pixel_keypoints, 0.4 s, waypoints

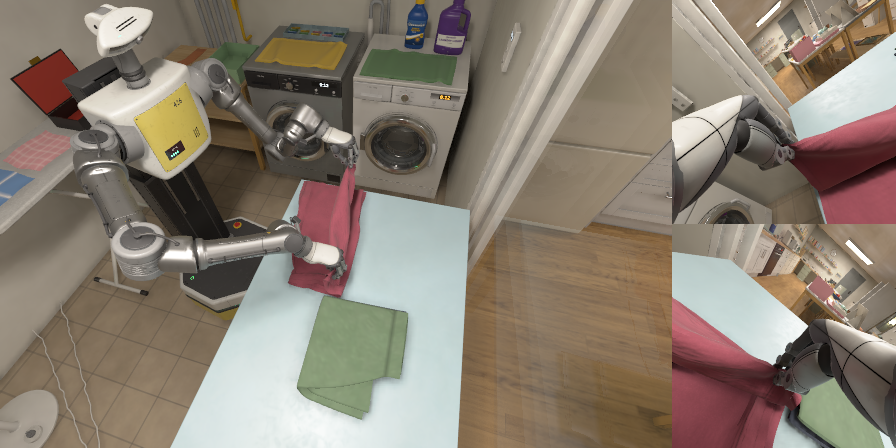R -3 144 1034, 19 61 77, 97 2 -25, 0, tips 17 40 135, 26 55 136, 5 57 137, -12 52 132. L 50 -224 1195, 32 64 70, -91 -1 42, 0, tips 17 -41 134, 25 -55 136, 4 -53 135, -11 -51 131. Base. Camera 986, -4 -61 -80

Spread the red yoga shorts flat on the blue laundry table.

R502536489505567491511569491t505539480i493479489m500486492r500500500 L522364466527405471532405472t504463481i495522489m501510494 B500500500
